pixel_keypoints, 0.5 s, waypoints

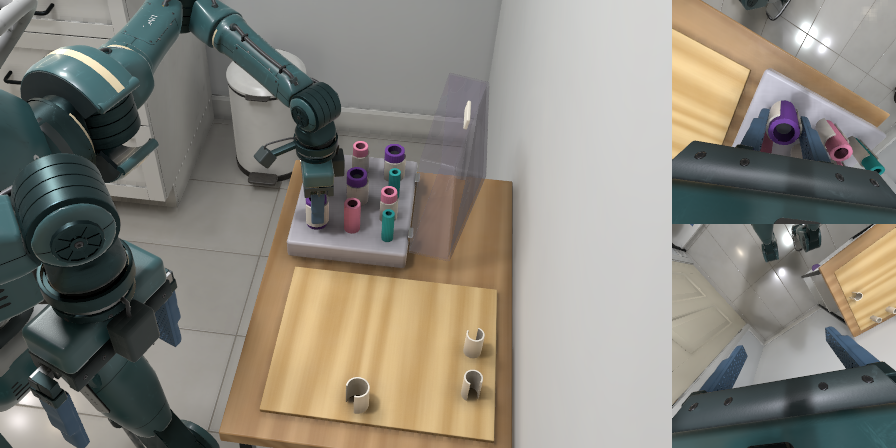R -184 136 701, 0 70 72, 52 -61 59, 110. L -33 -30 1367, -1 70 71, -11 -71 70, 41. Base. Camera 1040, 0 -70 -72

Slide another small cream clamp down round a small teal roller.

R259600500 L479399506478457509482503502 B500500500
